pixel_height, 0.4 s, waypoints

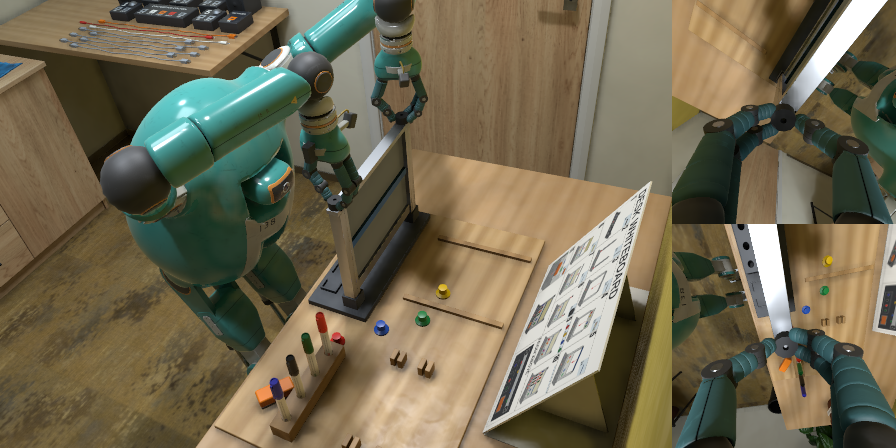R -97 676 859, 2 100 0, 81 -2 -59, 15, tips 0 -17 144, 12 13 145, -12 19 147. L 39 677 1105, -1 100 2, -100 -1 -4, 16, tips 0 19 145, 12 -16 146, -12 -12 146. Base. Camera 980, -9 65 75, 99 14 0

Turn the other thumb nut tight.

R333195305500501500503t500498500i500502500m500502500 L400112304500501500503t500502500i500497500m500498500 B500500500
